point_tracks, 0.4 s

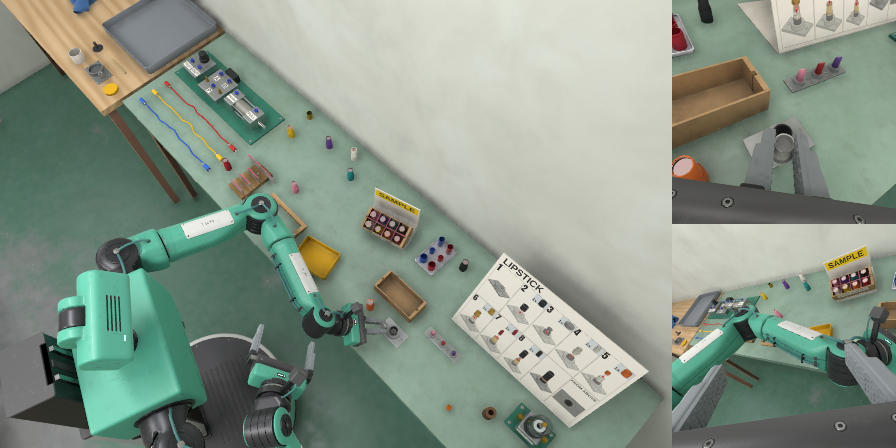R -111 256 1092, 8 -62 78, 91 37 19, 110. L 130 297 1424, 85 17 50, 9 89 -45, 17. Base. Camera 1490, -7 -45 -89
0: (275.1, 386.3, 0.999)
1: (257.1, 329.2, 1.080)
2: (311.8, 348.1, 1.105)
10: (345.3, 323.1, 1.364)
11: (381.0, 332.2, 1.416)
12: (379.3, 319.7, 1.433)
base: (0.000, 0.000, 0.000)

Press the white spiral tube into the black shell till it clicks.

0: (275.1, 386.3, 0.998)
1: (257.1, 329.3, 1.080)
2: (311.8, 348.1, 1.105)
10: (355.2, 322.7, 1.367)
11: (390.1, 328.9, 1.422)
12: (389.1, 322.1, 1.431)
